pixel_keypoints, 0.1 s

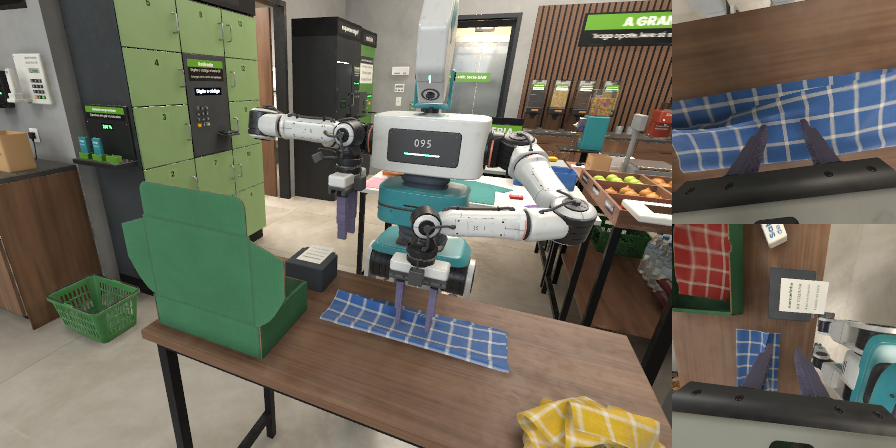R 28 20 980, -2 93 36, 46 -31 83, 40. L 188 237 885, -3 93 36, 92 17 -37, 60. Base. Camera 558, 2 -93 -36

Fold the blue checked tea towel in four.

L581581502 B500500500
